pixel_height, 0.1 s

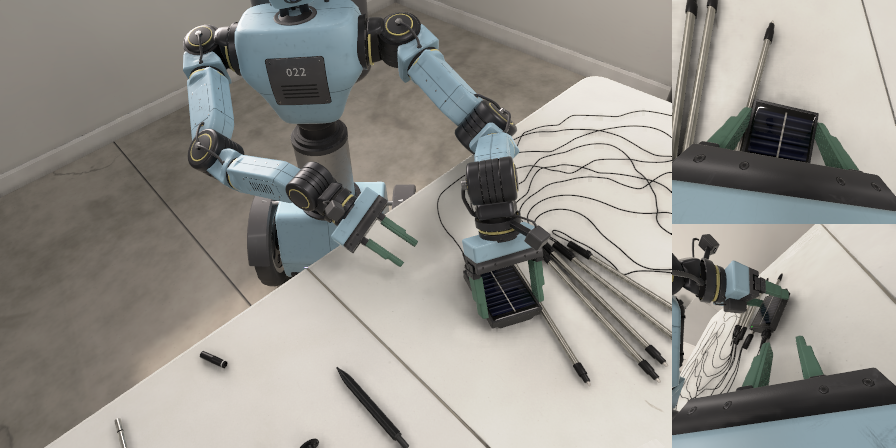R 35 714 592, 77 38 -50, -63 43 -64, 33. L 200 737 485, 13 86 -49, -97 -1 -26, 87. Camera 767, -9 73 68, 99 12 0

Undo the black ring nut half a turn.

R403250053 L508299031500496500488
